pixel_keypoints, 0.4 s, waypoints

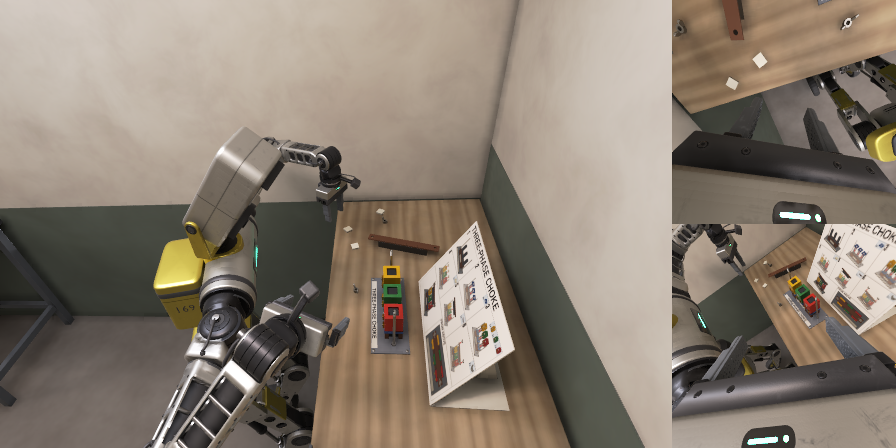R -39 170 740, 32 -5 95, 91 30 -29, 110. L -5 -38 1298, 8 77 63, -57 55 -61, 59. Base. Camera 988, -8 -77 -63

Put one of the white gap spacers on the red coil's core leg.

R452659500450612500510649500 L494437500491491500504473500 B500500510
